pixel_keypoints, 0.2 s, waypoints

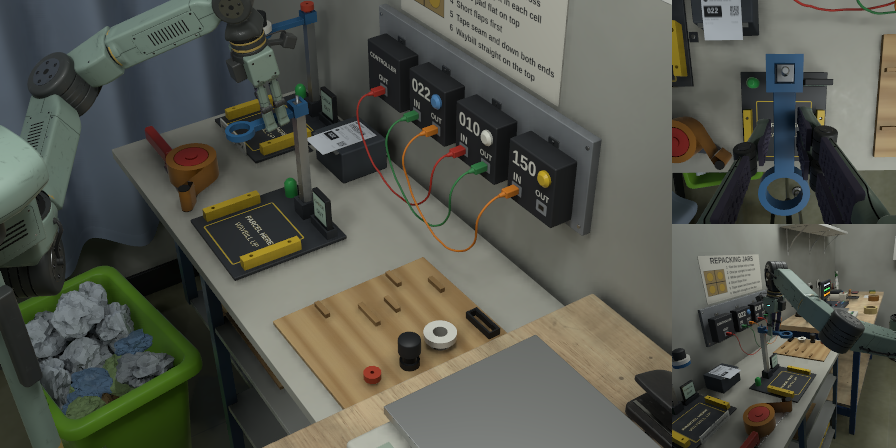R -119 -202 1810, 21 73 65, 48 50 -72, 26. Camera 1165, -6 -80 -60

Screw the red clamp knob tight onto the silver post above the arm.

R418254500429327501441344499
